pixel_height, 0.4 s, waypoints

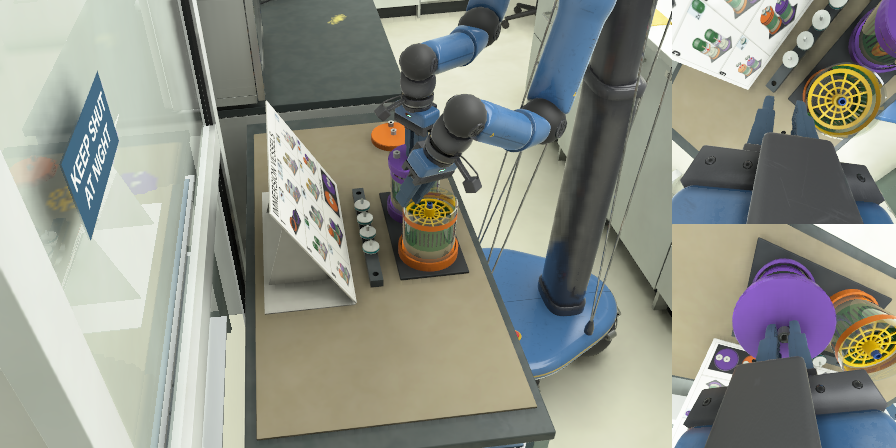R 139 850 1256, 0 100 0, 61 0 -79, 15. L 106 808 1039, -40 90 16, 79 24 57, 25. Base. Camera 1026, -3 64 77, 100 5 0

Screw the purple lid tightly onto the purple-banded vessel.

R415154169500509500485 L409195219 B500500500
